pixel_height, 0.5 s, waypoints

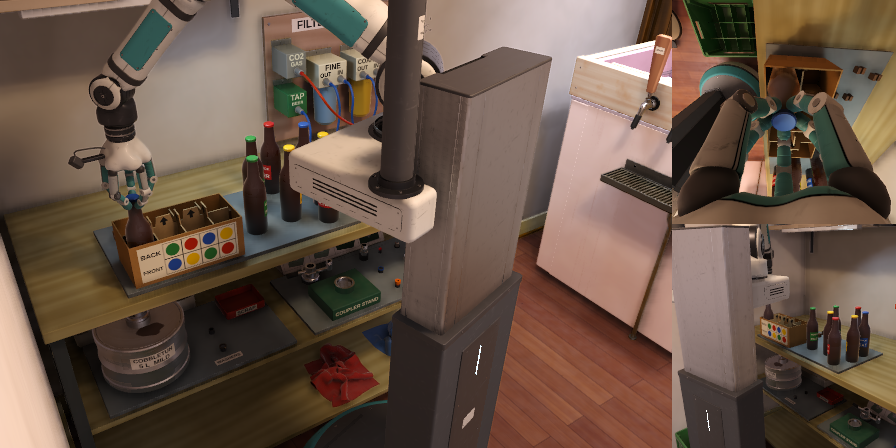R -441 669 1184, 0 100 0, 32 0 95, 21, tips 0 -19 146, 18 -6 147, 11 15 146, -11 15 147, -17 -6 146. Base. Camera 888, 0 52 85, 100 -1 0

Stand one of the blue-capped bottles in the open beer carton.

R132197223500501500510t500493500i507497500m504506500r496506500l493498500 B500500500
